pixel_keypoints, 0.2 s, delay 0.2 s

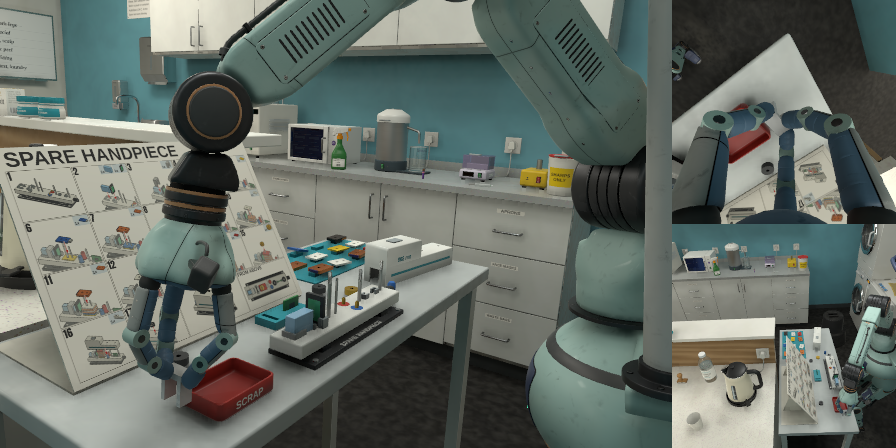R -163 143 521, -17 98 6, -98 -17 10, 16, tips 0 -20 147, 5 3 140, -16 13 146. Base. Camera 327, 4 -98 -22

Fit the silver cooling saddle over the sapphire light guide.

R411474616404636616386631613t501512494i501501500m508483493 B500500500
